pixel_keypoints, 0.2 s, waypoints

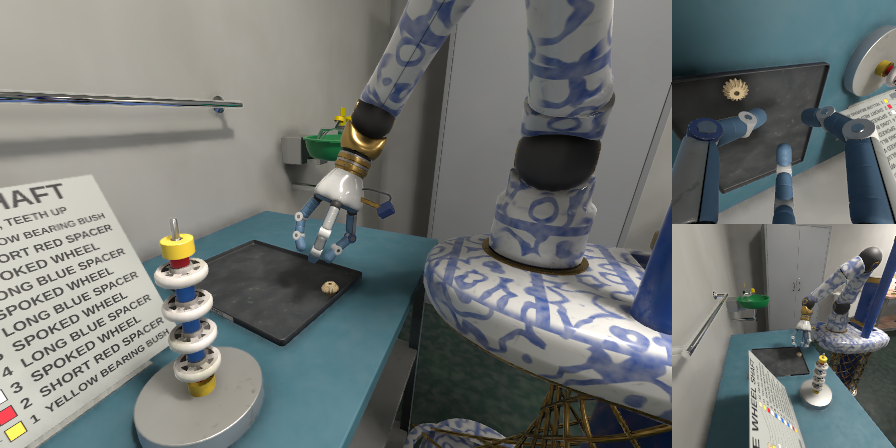R -36 48 556, -39 91 9, -79 -29 -54, 43, tips 0 -30 147, 25 14 146, -26 15 147. Base. Camera 338, 1 -94 -34

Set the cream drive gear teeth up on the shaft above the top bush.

R509461526495558522469546529t500500500i499500500m500500500 B500500500
